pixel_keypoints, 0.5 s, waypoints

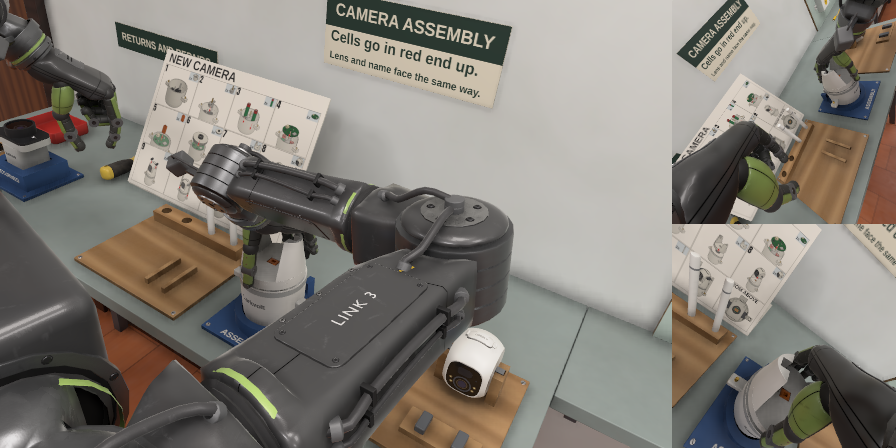R -99 56 809, -10 82 57, 56 -43 71, 90, tips 13 -4 125, 21 102 125, 3 101 125, -13 97 122, -28 97 106. L -364 -125 812, -7 83 56, -93 15 -35, 15, tips 15 -26 124, 15 -68 126, 6 -43 74, -10 -40 66, -21 -39 60. Base. Camera 608, 7 -83 -55

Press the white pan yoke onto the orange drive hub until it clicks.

R439454502415578507454534494t504552495i499473503m501483500r501493501l500500500 L247258504247377502275374504t500500500i500500500m500500500r500500500l500500500 B500500500
